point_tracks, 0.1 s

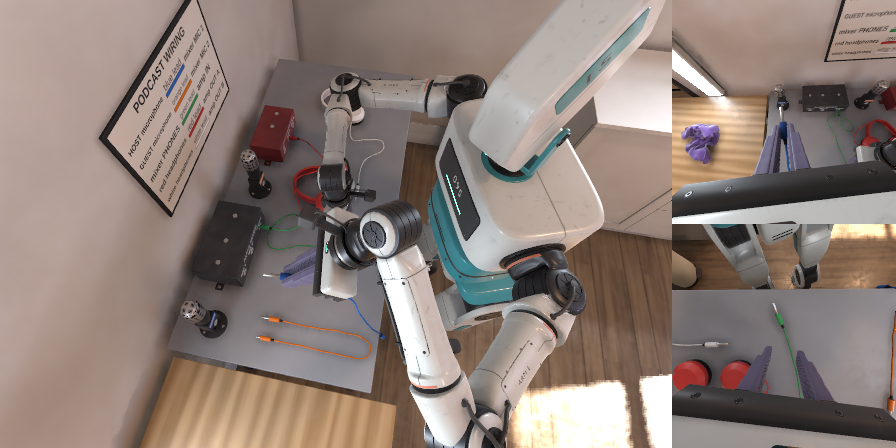R 28 9 1058, 14 44 89, -33 86 -38, 45. L -80 93 647, -57 34 74, 6 -89 45, 13. Base. Camera 1854, -1 -45 -89
0: (339.3, 206.1, 0.952)
1: (348.3, 216.4, 1.071)
2: (341.0, 235.8, 1.046)
10: (328.0, 256.7, 0.557)
11: (291.4, 266.4, 0.654)
12: (289.3, 283.9, 0.639)
base: (0.000, 0.000, 0.000)

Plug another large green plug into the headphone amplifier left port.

0: (342.9, 211.4, 0.961)
1: (352.9, 218.7, 1.080)
2: (352.8, 239.2, 1.053)
10: (327.9, 256.8, 0.557)
11: (290.9, 269.7, 0.651)
12: (289.6, 280.5, 0.642)
